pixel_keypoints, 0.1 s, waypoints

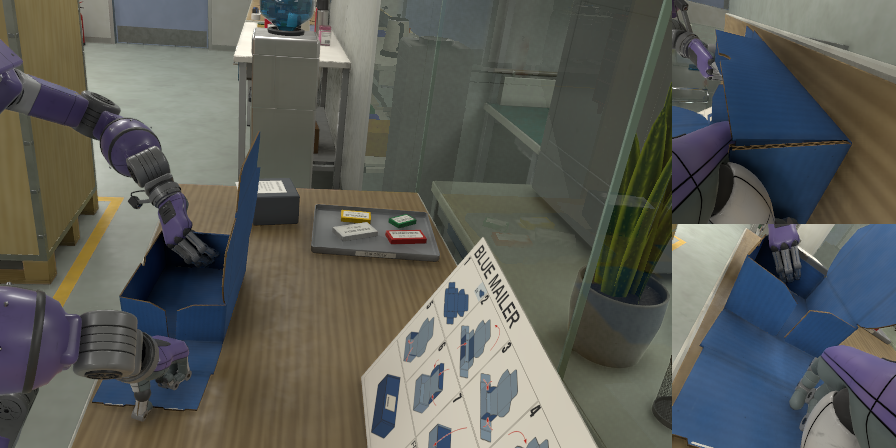R -261 256 908, -4 86 51, 29 -48 83, 30, tips 16 16 107, 16 78 107, 6 43 74, -10 40 66. L -263 70 1243, 64 65 41, -6 -49 87, 6, tips 13 -36 123, 21 -57 124, 5 -57 124, -13 -57 121. Base. Camera 636, 8 -90 -42

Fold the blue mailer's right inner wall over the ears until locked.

R316662505317771507333738503t500501499i500500500m500500499r500500499 L325500505371551501369559506t504489497i500501500m500502499r500500500 B500500500
